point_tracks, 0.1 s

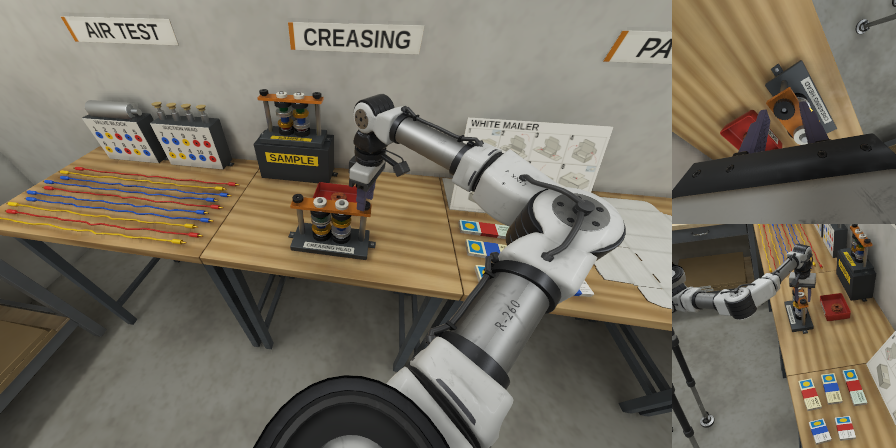R 77 -62 673, 0 70 71, -48 62 -61, 42. Base. Head 8 45. Camera 1456, 0 -71 -71
0: (368.3, 158.9, 0.588)
1: (369.0, 192.7, 0.692)
2: (359.2, 206.2, 0.654)
base: (0.000, 0.000, 0.000)
head: (0.138, 0.785)

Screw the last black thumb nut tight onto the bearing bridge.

0: (375.1, 153.5, 0.558)
1: (377.8, 185.6, 0.675)
2: (361.4, 208.5, 0.612)
